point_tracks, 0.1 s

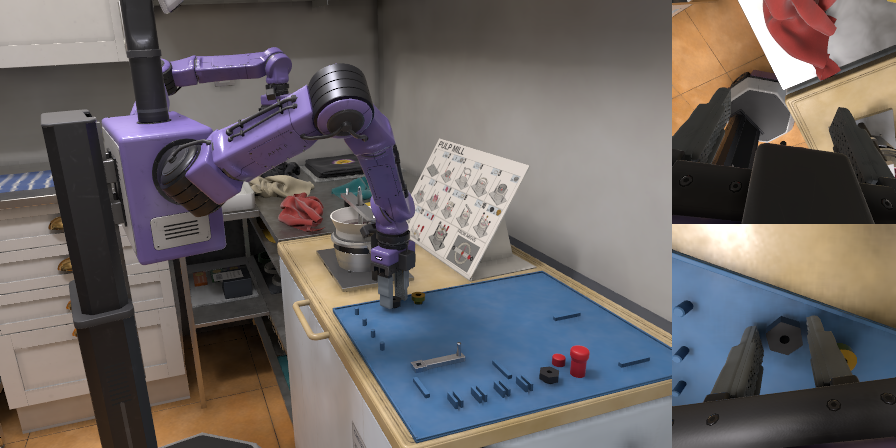R 125 159 1198, 4 95 32, 69 -26 68, 42. L -166 -267 1674, 4 95 32, 95 6 -30, 94. Base. Camera 567, -5 -95 -32
0: (392.3, 244.8, 1.161)
1: (383.9, 301.7, 1.178)
2: (401.4, 291.8, 1.219)
10: (277.1, 94.2, 1.636)
11: (297.6, 134.9, 1.657)
12: (262.9, 134.5, 1.691)
base: (0.000, 0.000, 0.000)

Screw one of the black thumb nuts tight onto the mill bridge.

0: (392.1, 247.7, 1.162)
1: (383.9, 304.4, 1.180)
2: (401.5, 294.2, 1.221)
10: (277.0, 94.2, 1.636)
11: (297.6, 134.9, 1.657)
12: (262.8, 134.5, 1.691)
